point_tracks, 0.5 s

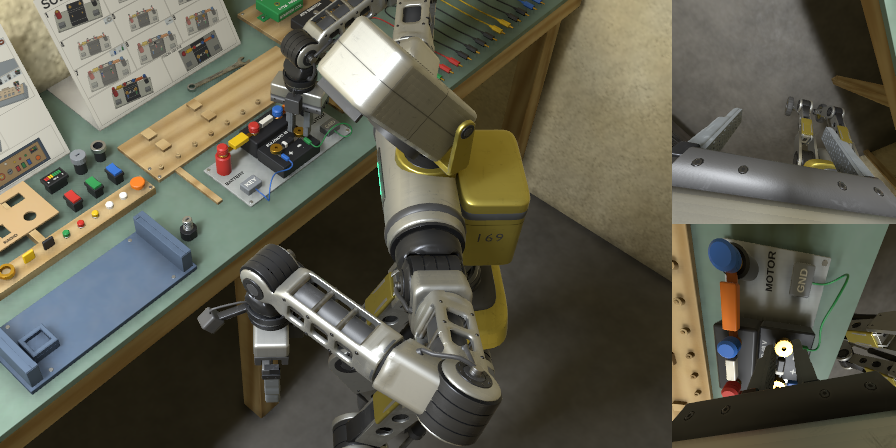R -77 -204 1937, -4 65 76, 93 29 -20, 24. L -93 198 1350, -4 64 76, -5 -77 64, 110. Base. Camera 2279, 4 -64 -76
0: (299.1, 82.8, 1.845)
1: (288.9, 123.5, 1.941)
2: (308.1, 129.1, 1.932)
10: (270.0, 311.5, 1.259)
11: (271.2, 321.0, 1.392)
12: (271.6, 397.2, 1.309)
base: (0.000, 0.000, 0.000)

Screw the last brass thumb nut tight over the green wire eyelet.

0: (299.0, 82.1, 1.844)
1: (284.6, 125.4, 1.934)
2: (312.5, 125.8, 1.936)
